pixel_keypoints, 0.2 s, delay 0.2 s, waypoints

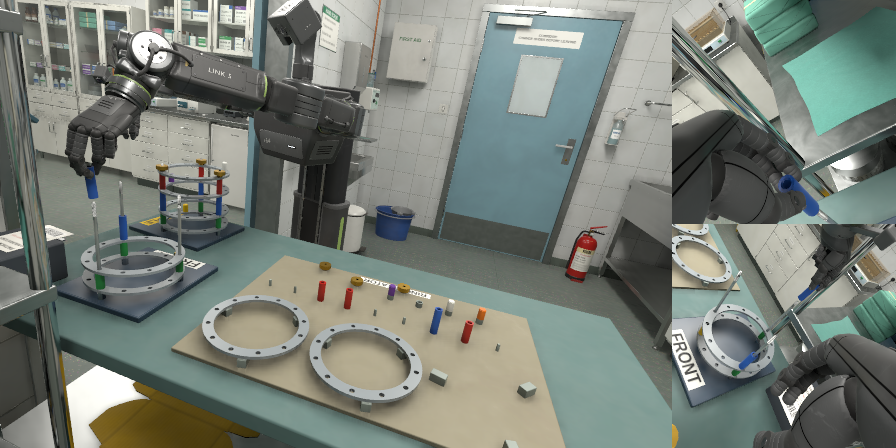R -454 -204 840, -13 94 32, 19 34 -92, 30, tips 13 18 105, 19 60 106, 6 61 105, -9 34 55, -18 33 50. L -381 -85 583, -28 90 34, 16 -30 94, 6, tips 13 -31 104, 19 -49 105, 5 -50 105, -9 -36 47, -18 -35 43. Base. Camera 400, 13 -94 -33

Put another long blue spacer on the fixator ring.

R294277500t500500500i500501499m500499500r500500500l500500500 L268305521261419504251421513t501491497i500505499m500504498r500500500l501501501 B500499500
